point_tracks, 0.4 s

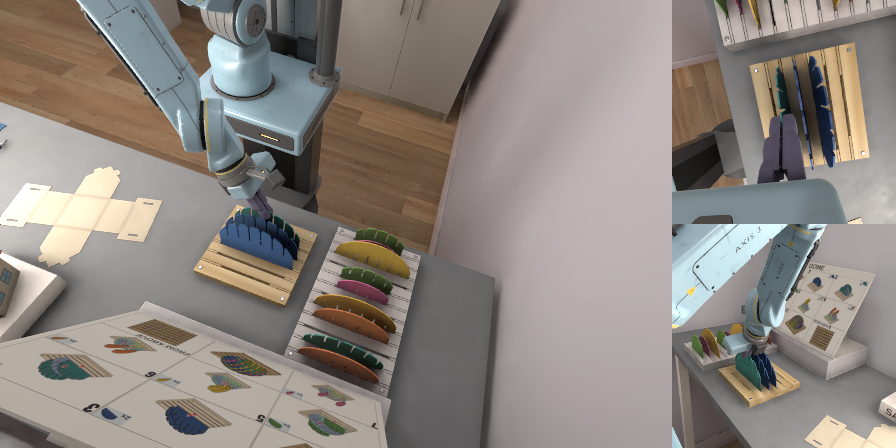R -138 -25 678, 38 69 61, -33 72 -61, 1. Camera 1447, 11 -56 -82
0: (229.1, 160.8, 0.604)
1: (266.6, 206.5, 0.684)
2: (261.8, 214.0, 0.671)

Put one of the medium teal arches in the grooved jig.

0: (224.6, 163.3, 0.612)
1: (264.4, 207.9, 0.689)
2: (259.8, 215.1, 0.677)
